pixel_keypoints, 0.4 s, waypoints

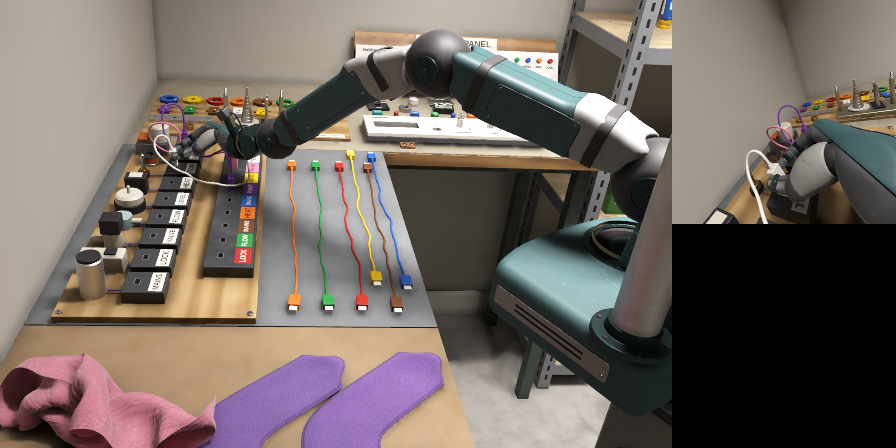R -315 -143 1311, -90 41 12, -13 -53 83, 5, tips 16 33 124, 16 61 125, 7 45 62. Base. Camera 608, 6 -87 -49

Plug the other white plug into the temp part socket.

R395357502342398503343392500t501514496i502488496m500499501
